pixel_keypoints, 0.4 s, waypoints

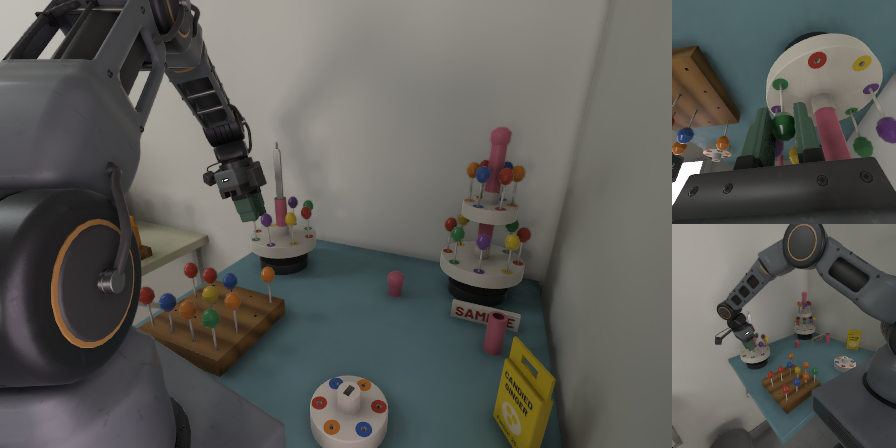R -181 -23 750, 26 93 26, 36 -34 87, 22. Base. Camera 385, -1 -93 -36

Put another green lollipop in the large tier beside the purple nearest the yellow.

R398402503409489492424477510 B500500500
